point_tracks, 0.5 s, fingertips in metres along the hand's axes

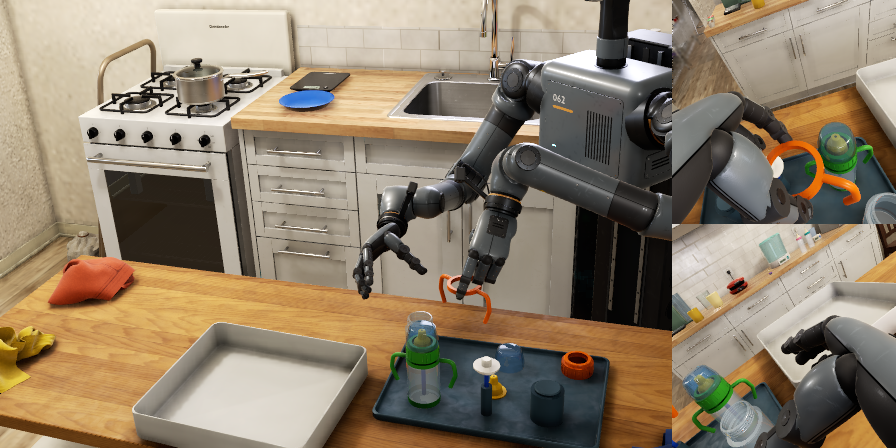R 116 104 1754, 38 72 -58, -92 22 -33, 96, tips 17 -13 122, 29 106 123, 6 107 125, -18 107 121. L 236 105 1571, -24 83 50, 19 -47 86, 37, tips 17 -10 124, 27 -82 125, 6 -45 63, -14 -43 56. Base. Camera 1021, -7 -90 -43
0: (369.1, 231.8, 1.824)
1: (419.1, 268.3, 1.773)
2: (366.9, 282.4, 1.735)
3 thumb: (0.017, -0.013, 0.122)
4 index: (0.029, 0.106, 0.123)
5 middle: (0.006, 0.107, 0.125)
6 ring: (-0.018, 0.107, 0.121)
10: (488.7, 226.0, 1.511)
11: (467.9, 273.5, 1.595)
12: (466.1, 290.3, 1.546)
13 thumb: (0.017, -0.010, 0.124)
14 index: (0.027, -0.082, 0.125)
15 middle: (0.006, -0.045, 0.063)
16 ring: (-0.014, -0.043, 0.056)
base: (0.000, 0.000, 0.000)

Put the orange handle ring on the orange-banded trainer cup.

0: (369.0, 231.9, 1.824)
1: (419.1, 268.4, 1.773)
2: (366.9, 282.5, 1.735)
10: (440.3, 235.3, 1.576)
11: (426.5, 280.4, 1.661)
12: (419.0, 291.7, 1.628)
13 thumb: (0.019, -0.021, 0.124)
14 index: (0.026, -0.070, 0.124)
16 ring: (-0.013, -0.043, 0.056)
